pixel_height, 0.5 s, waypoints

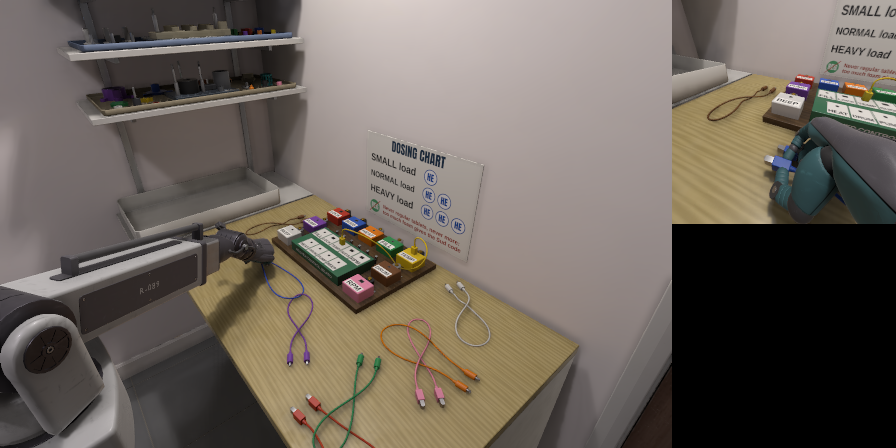R -273 671 973, -34 85 41, 79 1 62, 0, tips 18 36 105, 19 58 103, 7 32 75, -8 28 68, -16 31 59. Base. Camera 693, -1 49 87, 100 3 0

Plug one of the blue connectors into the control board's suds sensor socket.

R254254039501500500500t503521486i504481486m500501496r500500496l500500499
